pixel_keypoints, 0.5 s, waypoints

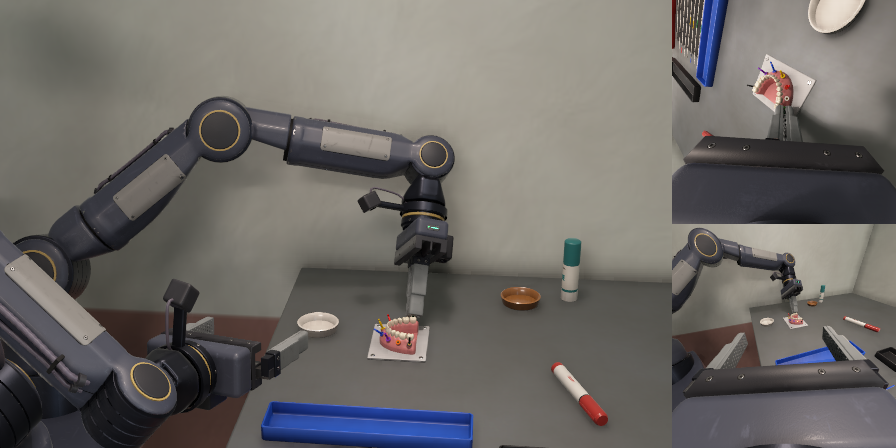R -94 124 1157, 43 -20 88, 90 9 -42, 110. L 113 121 1494, -11 95 -28, -22 25 94, 2. Camera 1537, -1 -93 -36

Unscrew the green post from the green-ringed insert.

R355715500366653500466676500 L584504500570622494582624505
